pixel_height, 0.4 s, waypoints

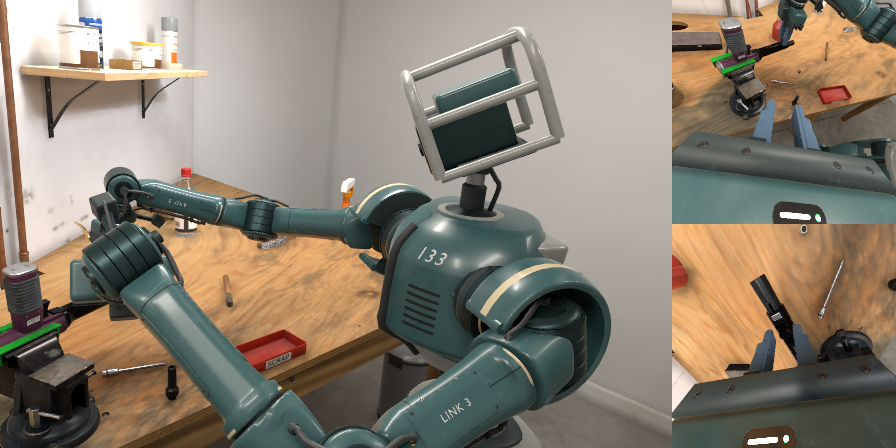R -432 467 1045, -14 99 0, 80 11 -59, 26. L -260 317 671, -31 54 78, 93 1 36, 24. Base. Camera 636, 2 28 96, 100 -8 0

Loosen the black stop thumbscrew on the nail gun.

R110280171500500500481 L123293320 B500500500
